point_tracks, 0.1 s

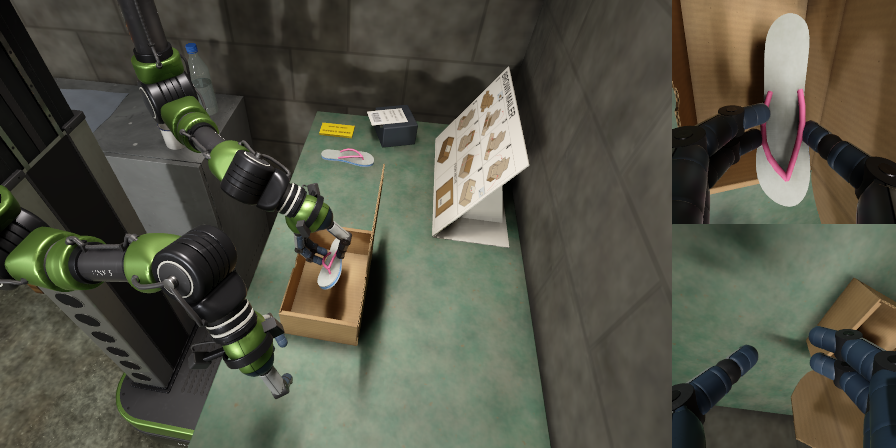R -88 213 630, 24 51 83, -37 -74 56, 40, tips 0 -29 145, 12 27 146, -12 28 146. L -12 61 824, 34 67 66, 92 -10 -37, 25, tips 0 21 144, 12 -19 146, -12 -23 147. Base. Camera 804, 0 -66 -75
0: (246.1, 338.3, 0.531)
1: (284.5, 377.7, 0.613)
2: (273.4, 342.2, 0.646)
3: (0.000, -0.029, 0.145)
4: (0.012, 0.027, 0.146)
5: (-0.012, 0.028, 0.146)
10: (306.2, 212.8, 0.745)
11: (339.3, 252.1, 0.816)
12: (319.2, 253.7, 0.833)
13: (0.000, 0.021, 0.144)
14: (0.012, -0.019, 0.146)
15: (-0.012, -0.023, 0.147)
base: (0.000, 0.000, 0.000)

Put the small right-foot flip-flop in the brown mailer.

0: (246.5, 338.3, 0.530)
1: (284.8, 377.8, 0.613)
2: (273.6, 342.1, 0.646)
4: (0.012, 0.028, 0.146)
10: (307.8, 215.8, 0.750)
11: (337.1, 255.0, 0.824)
12: (323.8, 256.0, 0.835)
13: (0.000, 0.011, 0.141)
14: (0.012, -0.013, 0.144)
15: (-0.012, -0.010, 0.143)
base: (0.000, 0.000, -0.001)
